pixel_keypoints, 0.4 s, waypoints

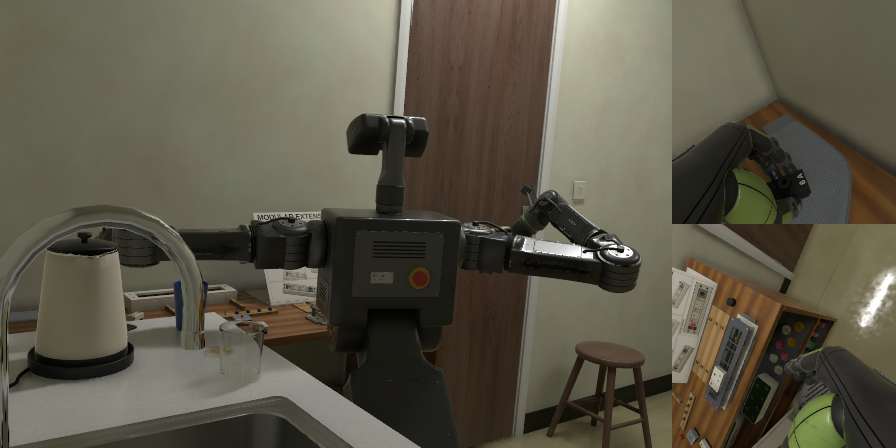R 385 67 1780, -97 24 -4, 15 73 67, 96, tips 15 -12 123, 21 106 124, 4 106 125, -13 107 122, -28 104 102. L -681 150 1712, -30 85 42, 93 18 31, 17, tips 15 -31 124, 24 -63 125, 5 -62 124, -10 -42 56, -22 -41 51. Base. Camera 534, 6 -99 -14

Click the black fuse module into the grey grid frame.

R683518500640512500641557500t500500500i500500500m500500500r500500500l500500500 L291519542288576539281574542t505464482i497518493m500516492r499500500l501500501 B501501500
